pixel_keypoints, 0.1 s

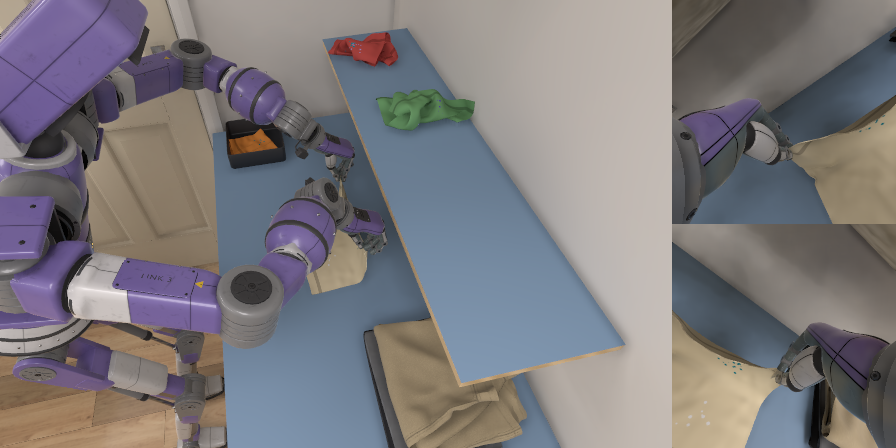R 66 46 1024, 3 65 76, 97 -20 13, 0, tips 15 41 124, 20 53 122, 4 50 122, -12 60 122. L 13 -127 1162, 4 65 76, -97 21 -12, 0, tips 15 -41 125, 21 -51 126, 3 -47 126, -13 -47 121. Base. Camera 1700, -3 -65 -76

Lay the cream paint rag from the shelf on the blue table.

R522481496517533496525530496t504511496i500488494m500500500 L494377500494431501501429500t502483494i499510496m502505498r500499500 B500500500
